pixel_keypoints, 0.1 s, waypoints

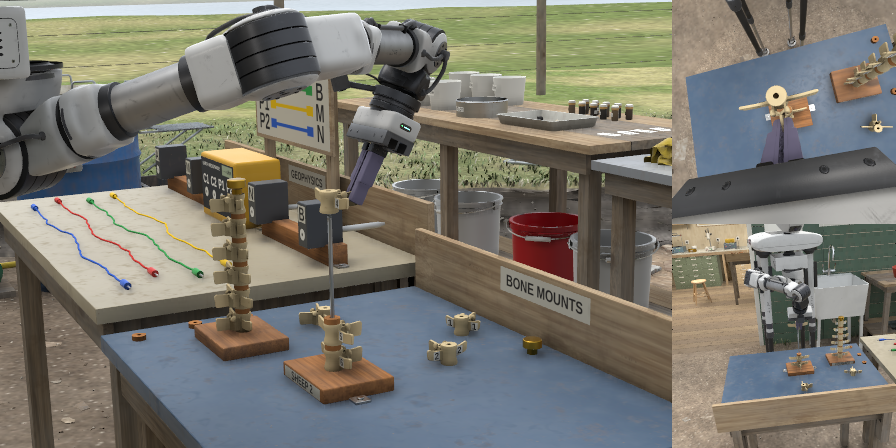R 28 -41 1527, -39 92 -1, -43 -17 89, 3. Base. Camera 546, -3 -98 -21

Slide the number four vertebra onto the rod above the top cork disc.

R552347501522466503516464500 B500500500
